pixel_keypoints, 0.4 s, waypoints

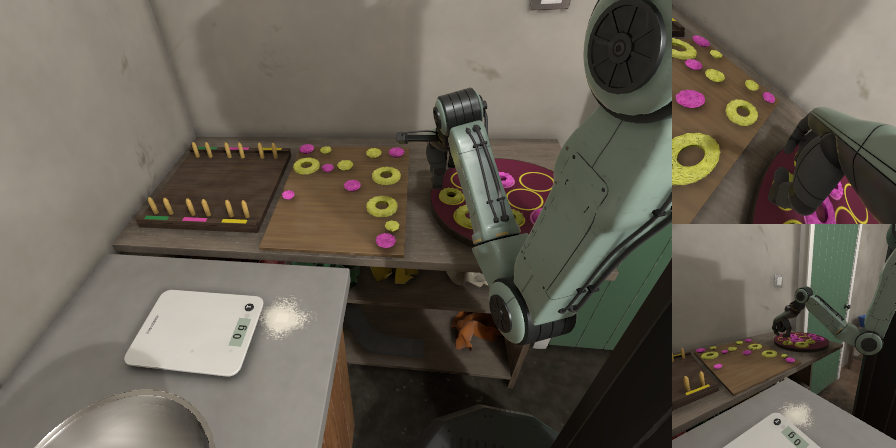R 231 -106 970, 9 75 66, 14 -66 73, 14, tips 22 33 129, 23 79 131, 8 52 89, -13 49 80. Base. Camera 642, -8 -75 -66

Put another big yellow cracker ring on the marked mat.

R553376518553450514553435519t500500500i500500500m500500499r500500500 B500500500
